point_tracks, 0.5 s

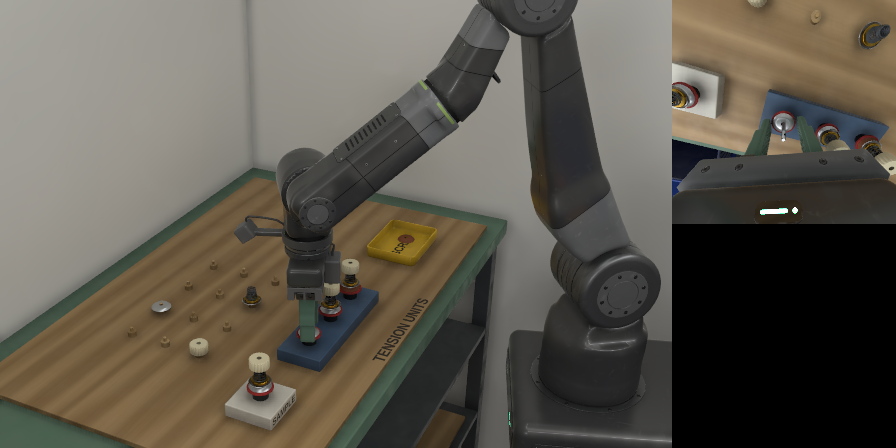R -38 144 1300, 0 89 45, 7 -45 89, 37. Camera 780, 0 -89 -46
0: (306.9, 249.6, 1.246)
1: (306.3, 334.4, 1.275)
2: (310.1, 312.5, 1.325)

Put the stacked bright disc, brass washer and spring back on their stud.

0: (306.1, 221.2, 1.226)
1: (305.5, 307.9, 1.255)
2: (309.4, 286.7, 1.306)
